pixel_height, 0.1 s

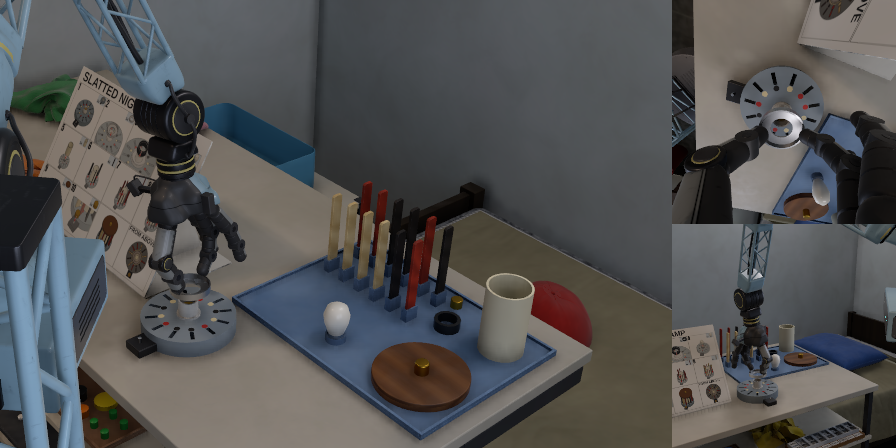R -193 941 1432, 10 99 -7, 53 1 85, 41, tips 0 -33 176, 30 95 176, 0 31 178, -30 95 176. Base. Camera 1053, 3 51 86, 100 -5 0

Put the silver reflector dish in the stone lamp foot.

R188275104500501500485t500508498i500500500m500488497r500500500 B500500500
